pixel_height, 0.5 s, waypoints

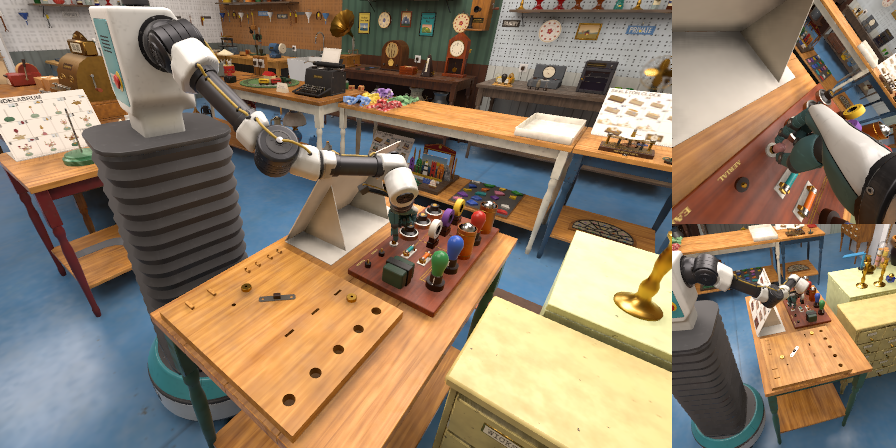R 187 559 875, -1 100 -6, 32 5 95, 3, tips 9 33 125, 22 56 126, 7 45 69, -10 42 62, -21 40 56. Base. Camera 597, 1 51 86, 100 -1 0

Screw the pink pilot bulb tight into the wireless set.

R394233037500500500497t509500499i494502499m500500500l500500500 B500500500
